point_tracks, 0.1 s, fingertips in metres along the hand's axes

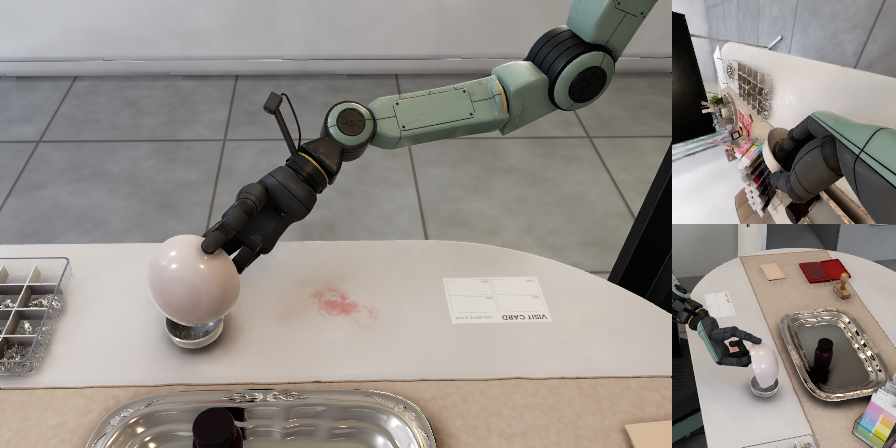R -159 35 751, -40 48 -78, -55 55 62, 7, tips 21 39 148, 30 70 148, 11 62 148, -14 52 68. Camera 674, 0 -73 -68
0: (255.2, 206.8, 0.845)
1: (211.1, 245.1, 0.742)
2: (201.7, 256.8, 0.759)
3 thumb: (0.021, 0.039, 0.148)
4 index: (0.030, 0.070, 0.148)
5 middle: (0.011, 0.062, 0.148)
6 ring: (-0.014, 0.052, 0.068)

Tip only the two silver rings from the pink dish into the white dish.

0: (251.7, 201.9, 0.826)
1: (205.2, 250.9, 0.732)
2: (199.0, 258.5, 0.746)
3 thumb: (0.021, 0.060, 0.141)
4 index: (0.029, 0.064, 0.147)
5 middle: (0.007, 0.049, 0.141)
6 ring: (-0.014, 0.051, 0.067)
